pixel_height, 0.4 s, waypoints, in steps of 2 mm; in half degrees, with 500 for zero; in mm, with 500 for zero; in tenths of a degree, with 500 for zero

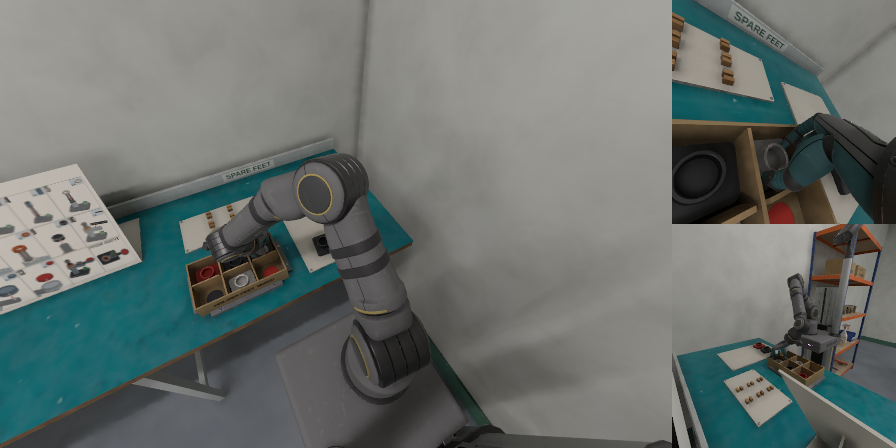R -220 653 411, -4 100 1, 35 0 94, 24, tips 13 14 105, 12 63 105, 5 38 53. Base. Camera 1484, 0 79 61, 100 0 0

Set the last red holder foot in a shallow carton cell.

R260246423500500500504t500498500i500504500m500500505 B500500500
